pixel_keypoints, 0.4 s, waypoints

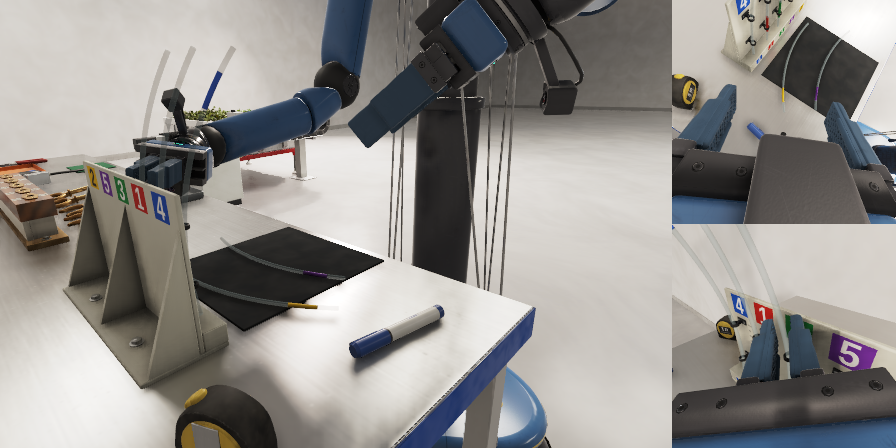R -238 -56 509, -3 35 -94, -99 -13 -2, 16. L 46 -101 403, -70 54 46, 34 -32 88, 94. Base. Camera 1133, -3 -94 -33

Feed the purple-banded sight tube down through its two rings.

R366364567369433634342427618 L650208500 B500500500
